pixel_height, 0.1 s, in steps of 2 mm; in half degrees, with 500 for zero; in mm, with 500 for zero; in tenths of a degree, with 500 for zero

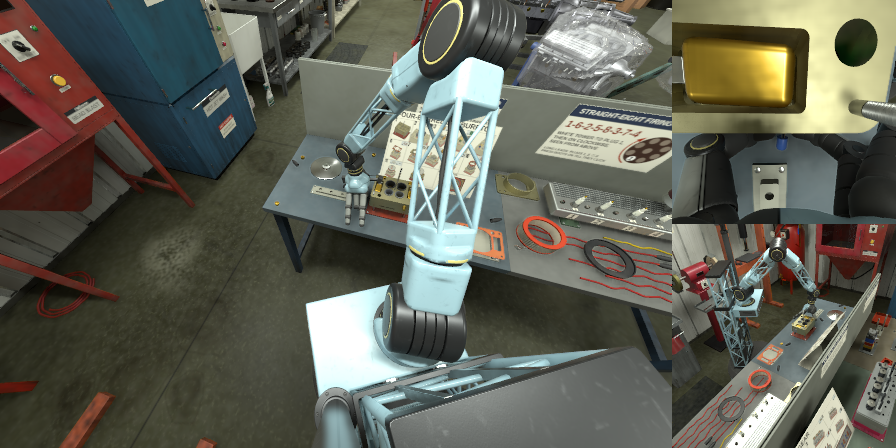R 120 788 627, 24 96 -12, -32 -3 -95, 15, tips 0 -21 158, 30 125 157, 0 18 160, -30 125 157. Base. Camera 1614, 0 83 55, 100 0 0

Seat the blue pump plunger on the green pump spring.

R362203413500500500496t500503500i500499500m500497500r500500500 B500500500
